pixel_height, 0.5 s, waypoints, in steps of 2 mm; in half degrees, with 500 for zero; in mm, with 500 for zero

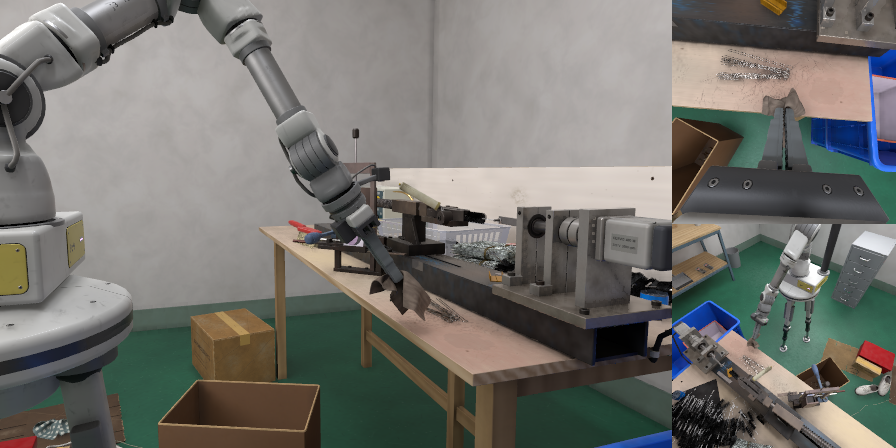R 98 178 827, 55 82 17, 30 0 -95, 3. Camera 1023, 0 11 99, 100 1 0

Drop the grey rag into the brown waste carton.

R361278413500500500498
